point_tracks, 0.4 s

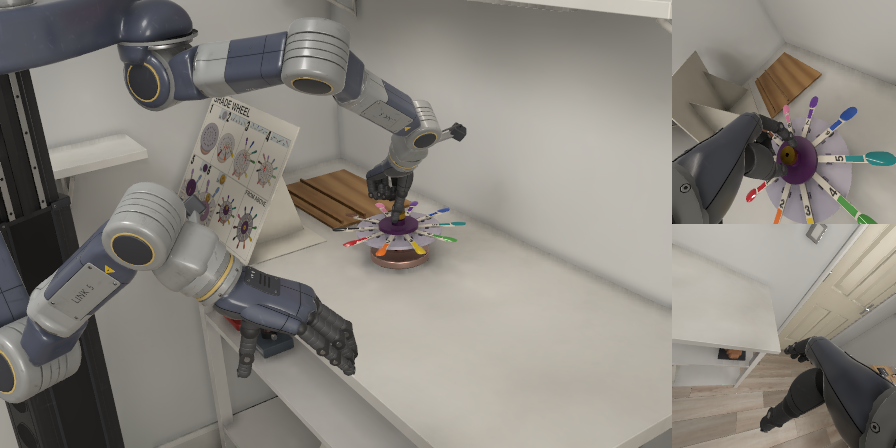R -47 155 862, 15 86 49, 99 -16 -2, 96, tips 15 -12 123, 21 106 124, 4 106 125, -13 107 122, -28 104 102. L 122 -25 1506, 7 91 40, 43 34 -83, 6, tips -1 -32 125, 32 -62 126, 7 -44 70, -10 -42 62, -22 -41 56. Base. Camera 1496, -7 -91 -41
0: (273.8, 271.5, 0.803)
1: (243.6, 367.0, 0.863)
2: (344.3, 351.1, 0.860)
3: (0.015, -0.012, 0.123)
4: (0.021, 0.106, 0.124)
5: (0.004, 0.106, 0.125)
6: (-0.013, 0.107, 0.122)
7: (-0.028, 0.104, 0.102)
10: (394.5, 152.9, 1.458)
11: (399.9, 212.3, 1.496)
12: (393.4, 208.2, 1.517)
13: (-0.001, -0.032, 0.125)
14: (0.032, -0.062, 0.126)
15: (0.007, -0.044, 0.070)
16: (-0.010, -0.042, 0.062)
17: (-0.022, -0.041, 0.056)
base: (0.000, 0.000, 0.000)

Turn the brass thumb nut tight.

0: (273.8, 271.7, 0.803)
1: (243.7, 367.2, 0.863)
2: (344.3, 351.2, 0.860)
10: (394.6, 152.8, 1.458)
11: (401.6, 213.3, 1.490)
12: (392.0, 207.1, 1.522)
13: (0.018, -0.024, 0.124)
14: (0.015, -0.070, 0.126)
